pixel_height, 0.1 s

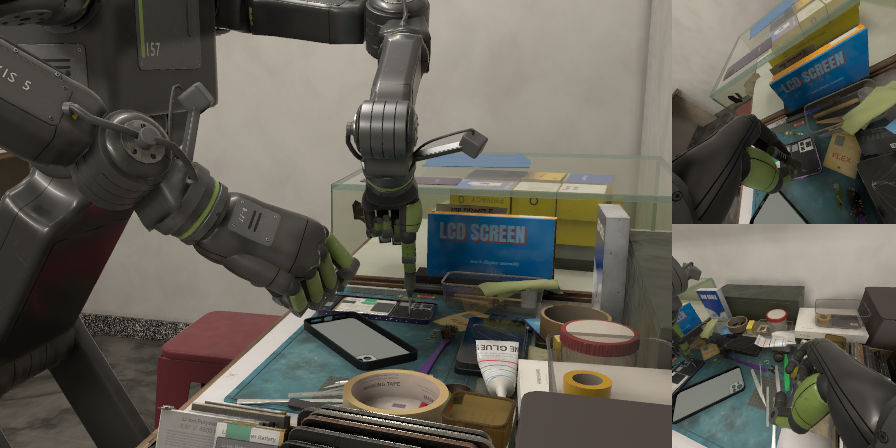R -31 213 699, 20 76 61, 95 0 -30, 16, tips 17 25 107, 17 69 108, 6 44 74, -10 40 66, -21 39 59. L 94 264 976, 8 100 3, -7 4 -100, 1, tips 17 -34 124, 16 -56 126, 6 -45 62, -10 -44 55, -20 -38 54. Base. Camera 349, 0 21 98, 100 1 0

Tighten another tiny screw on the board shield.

R306288135500500500501t500499500i500501500m500500499l500500500 L407263084500523500499t501482494i504519492r500500500l501500500 B500500500
